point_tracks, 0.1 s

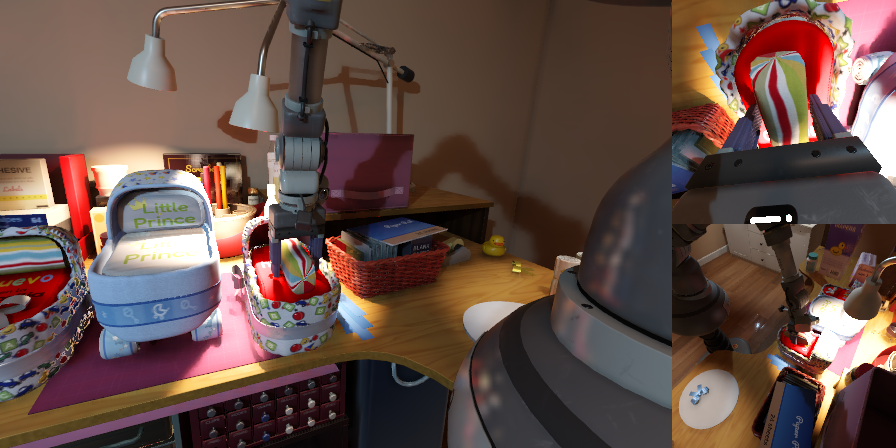R -79 81 639, -8 92 38, -92 8 -39, 68. Camera 373, 2 -97 -26
0: (296.5, 206.9, 0.593)
1: (315.5, 261.7, 0.656)
2: (272.1, 267.7, 0.622)

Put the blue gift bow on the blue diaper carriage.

0: (296.7, 199.1, 0.588)
1: (316.0, 255.1, 0.651)
2: (272.2, 260.9, 0.616)
